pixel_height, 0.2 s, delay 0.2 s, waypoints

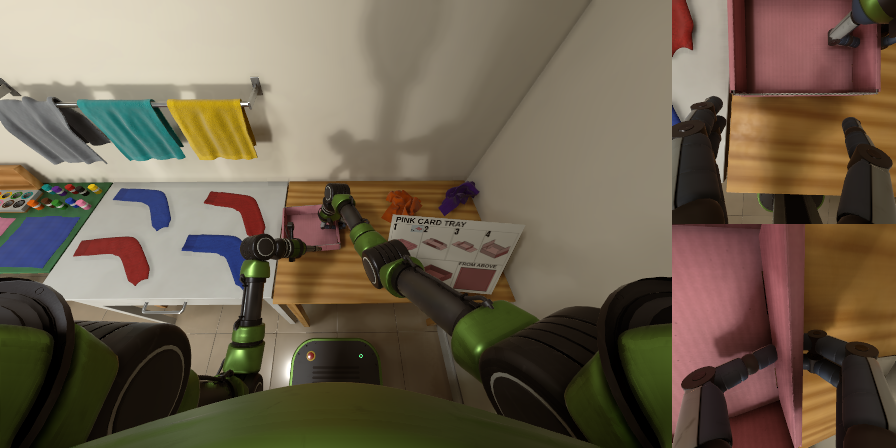R 11 855 525, 32 95 4, 94 -32 12, 4, tips 0 -13 128, 12 8 129, -12 8 129. L -138 753 369, 2 90 43, 100 -2 0, 126, tips 0 76 145, 12 -74 147, -12 -73 147. Base. Head 0 57. Camera 869, 0 84 54, 100 0 0

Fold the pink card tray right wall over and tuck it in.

R337227014501502499498t500499500i500501500m500501500 L298248117t500499501i500500501m500500500 B500500500 E503500
